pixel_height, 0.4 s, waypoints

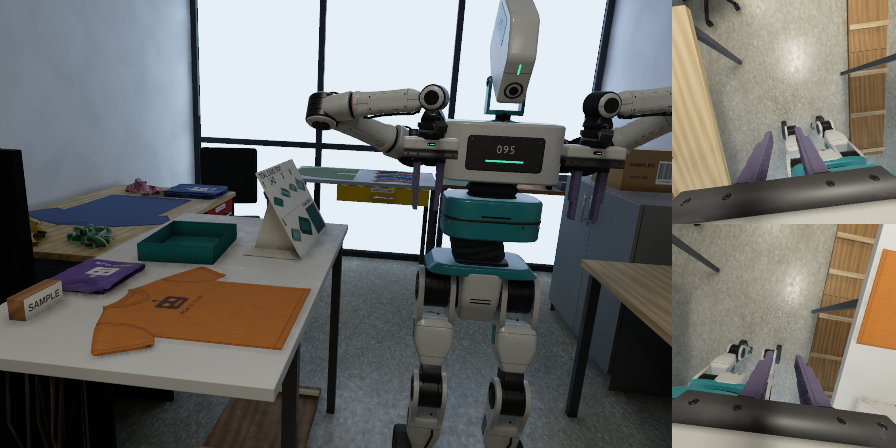R 233 237 1186, 0 100 0, -99 0 11, 40. L 608 238 1145, 0 100 1, -99 0 11, 40. Base. Camera 480, 1 24 97, 100 -4 0

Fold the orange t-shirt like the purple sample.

R424204243500500500500 L581214242500500500500 B570500500
